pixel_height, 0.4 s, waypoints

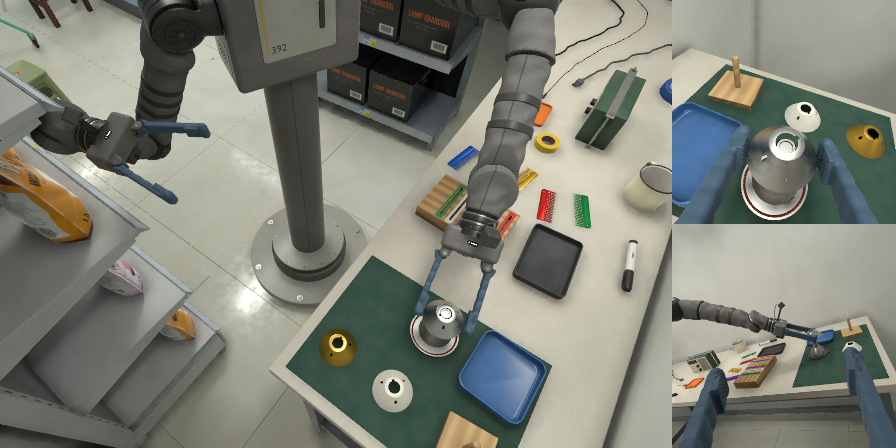R -266 524 482, 95 7 -29, -30 21 -93, 124. L 193 694 264, -33 55 -76, -92 -1 40, 73. Camera 797, 0 83 56, 100 0 0

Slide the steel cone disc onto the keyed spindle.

R185162273 L443315103500541500491
